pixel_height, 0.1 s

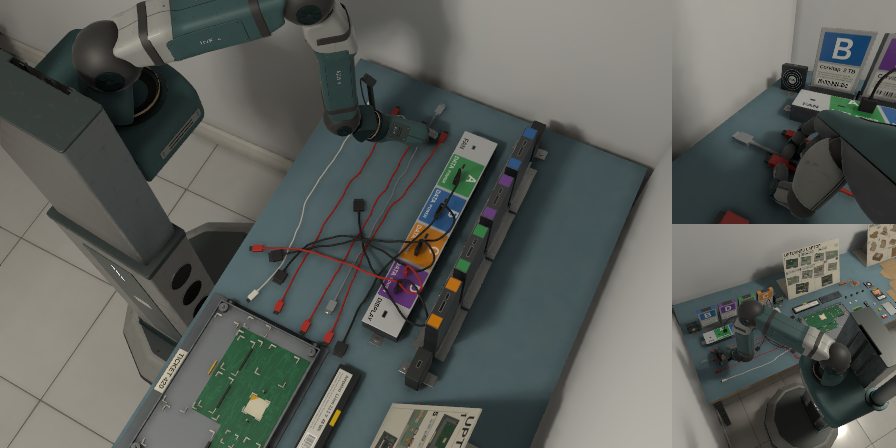R 80 1434 940, 27 81 51, 88 0 -47, 1, tips 19 36 105, 19 61 106, 7 44 64. Base. Camera 1431, -7 89 45, 100 7 0

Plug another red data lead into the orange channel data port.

R418129000500500501499t501509495i500492497m500501499
